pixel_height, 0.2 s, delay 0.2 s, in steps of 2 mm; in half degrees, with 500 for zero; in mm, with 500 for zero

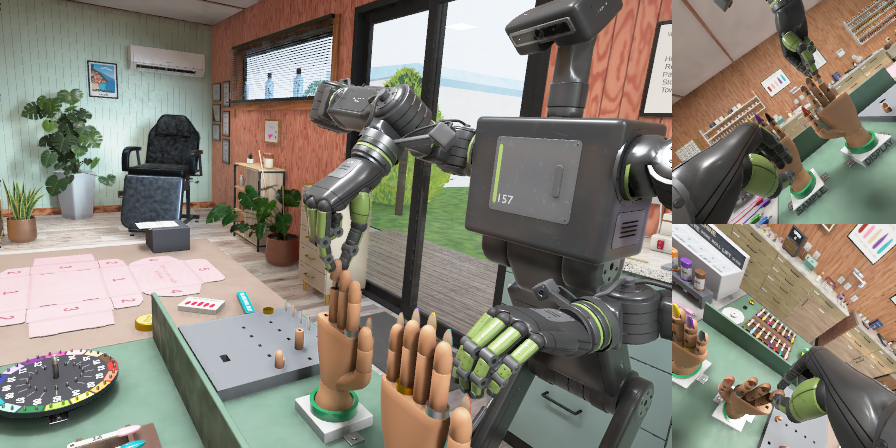R 10 171 561, 0 100 -1, -84 -1 -55, 0, tips 15 36 124, 16 56 125, 6 45 63, -10 43 56, -22 42 50. L 173 278 465, -63 75 -20, 71 66 24, 8, tips 15 -36 124, 21 -58 125, 4 -58 125, -12 -58 122, -28 -60 109. Camera 1218, 1 21 98, 100 -6 0

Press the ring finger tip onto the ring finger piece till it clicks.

R335261523501501500501t501510497i502491496m500499500r500499500l500500500 L469380470500500500499t500500500i500500500m500500501
